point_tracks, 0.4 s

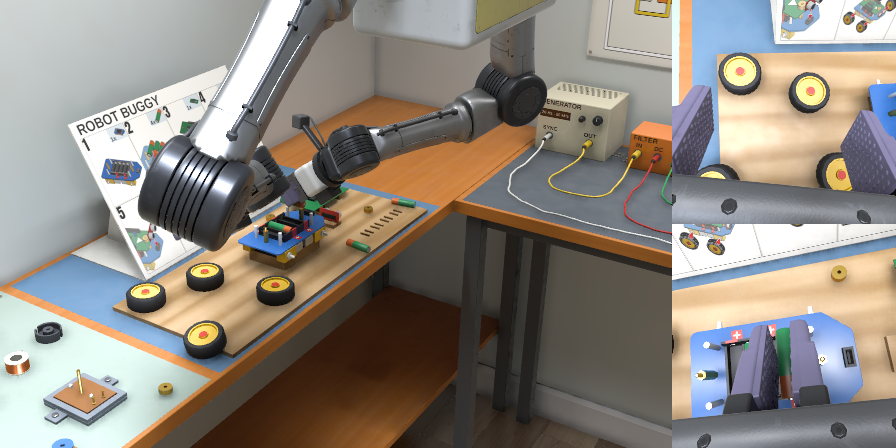R -81 -56 1709, -64 38 67, 56 -36 75, 13. L -206 -12 1465, -55 30 78, 72 -31 62, 94. Base. Camera 1672, -1 -90 -44
0: (332.6, 164.2, 1.629)
1: (285.0, 195.1, 1.697)
2: (295.7, 189.0, 1.722)
10: (239.0, 190.2, 1.371)
11: (231.9, 204.2, 1.500)
12: (172.8, 226.6, 1.429)
base: (0.000, 0.000, 0.000)

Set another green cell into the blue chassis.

0: (331.8, 165.5, 1.629)
1: (286.1, 195.4, 1.701)
2: (292.5, 191.6, 1.716)
10: (239.1, 190.3, 1.370)
11: (232.0, 204.2, 1.500)
12: (173.0, 226.7, 1.429)
